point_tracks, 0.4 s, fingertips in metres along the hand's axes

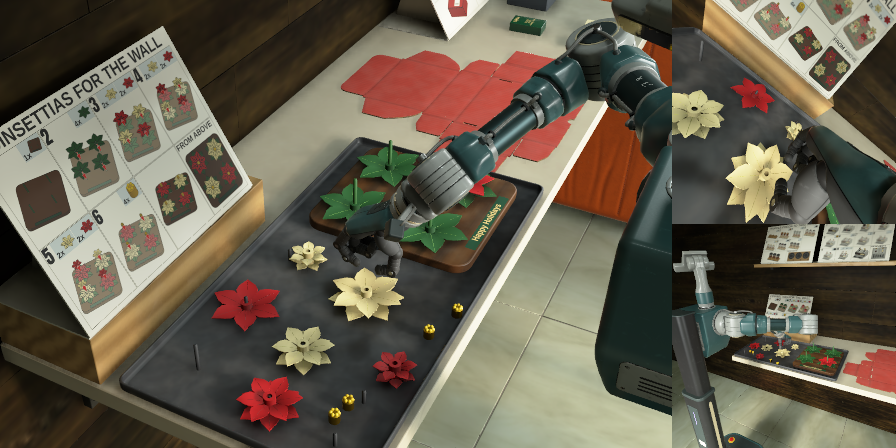R 51 73 1403, 1 80 60, -86 -30 41, 14, tips 17 27 107, 17 68 108, 6 43 74, -10 40 66, -21 39 59. Base. Camera 955, -1 -80 -60
0: (368.1, 207.5, 1.331)
1: (377.0, 273.0, 1.396)
2: (358.0, 266.1, 1.410)
3 thumb: (0.017, 0.027, 0.107)
4 index: (0.017, 0.068, 0.108)
5 middle: (0.006, 0.043, 0.074)
6 ring: (-0.010, 0.040, 0.066)
7 little: (-0.021, 0.039, 0.059)
base: (0.000, 0.000, 0.000)

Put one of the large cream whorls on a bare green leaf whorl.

0: (366.4, 225.3, 1.342)
1: (374.8, 289.3, 1.408)
2: (355.8, 282.7, 1.420)
3 thumb: (0.017, 0.026, 0.107)
4 index: (0.017, 0.067, 0.108)
6 ring: (-0.010, 0.040, 0.065)
7 little: (-0.021, 0.040, 0.059)
